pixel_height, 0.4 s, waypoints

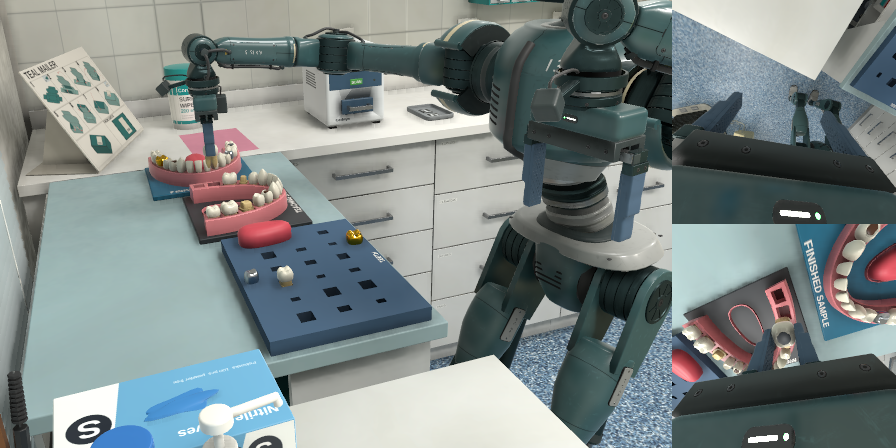R -287 403 1374, 0 100 0, -20 0 98, 28. L 252 279 665, 0 100 0, -52 0 85, 110. Base. Camera 530, -1 40 92, 100 3 0

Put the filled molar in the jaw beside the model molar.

R211158102500500500473
